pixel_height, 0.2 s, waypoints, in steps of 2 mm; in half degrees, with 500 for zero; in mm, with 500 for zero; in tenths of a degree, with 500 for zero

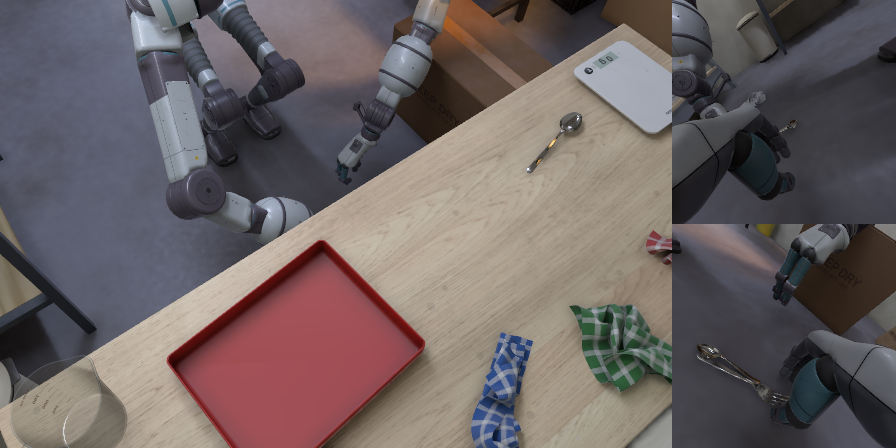R 20 1738 963, 0 100 1, 58 -1 81, 47, tips 21 24 153, 30 92 155, 6 92 155. L 47 1667 1173, 1 100 0, 68 -1 74, 26, tips 21 -34 153, 30 -81 155, 6 -81 155. Base. Camera 1790, 0 87 50, 100 0 0

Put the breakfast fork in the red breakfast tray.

R342236017500498500501t500500500 L349171062500500500499t499500500i500500500m500500500 B500500500
